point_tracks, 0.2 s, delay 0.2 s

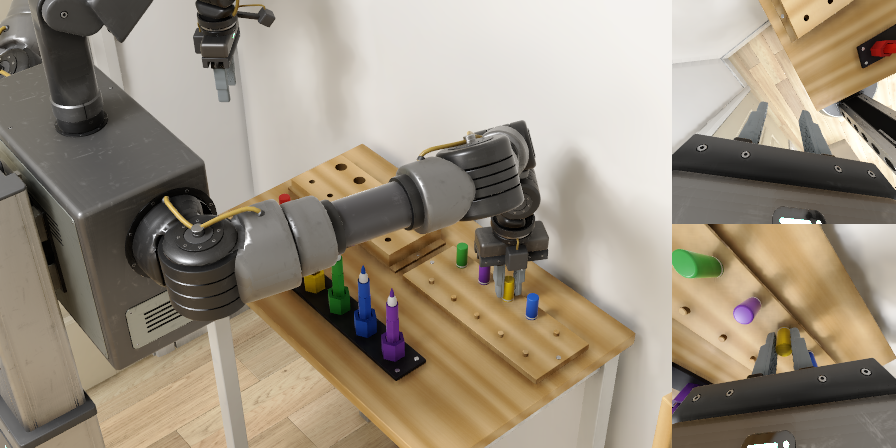R 287 106 1866, 5 77 64, 99 -12 7, 19. L -197 -248 2024, 5 77 64, -11 64 -76, 45. Base. Camera 1316, -5 -77 -64
0: (511.0, 231.3, 1.789)
1: (495.7, 288.0, 1.864)
2: (518.7, 285.0, 1.867)
10: (218.0, 27.4, 1.948)
11: (222.5, 95.8, 1.999)
12: (229.2, 76.3, 2.049)
base: (0.000, 0.000, 0.000)

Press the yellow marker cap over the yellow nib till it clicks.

0: (511.1, 227.5, 1.784)
1: (498.7, 284.1, 1.860)
2: (516.2, 281.8, 1.862)
10: (217.9, 27.4, 1.948)
11: (222.5, 95.8, 1.999)
12: (229.2, 76.3, 2.049)
